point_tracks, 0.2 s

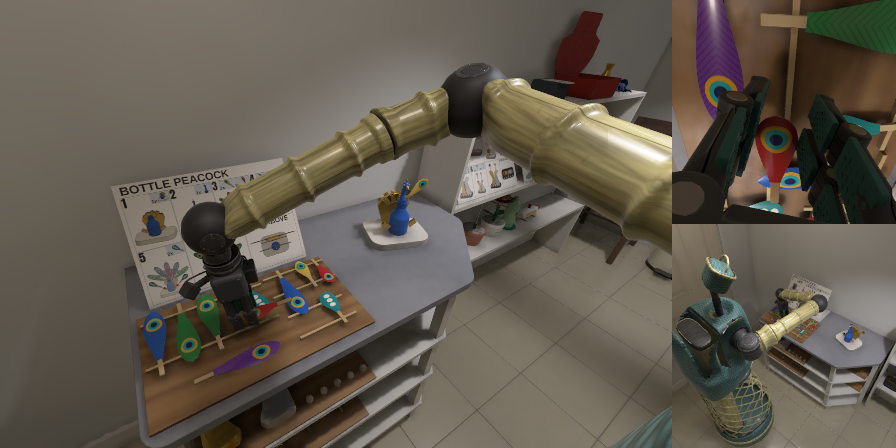R -194 185 650, 5 77 63, -32 -59 74, 34. Base. Camera 1376, 4 -84 -54
0: (227.7, 272.7, 0.574)
1: (244.3, 321.5, 0.630)
2: (241.8, 300.9, 0.670)
base: (0.000, 0.000, 0.000)

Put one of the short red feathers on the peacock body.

0: (261.6, 258.4, 0.565)
1: (268.9, 305.0, 0.631)
2: (268.7, 286.8, 0.663)
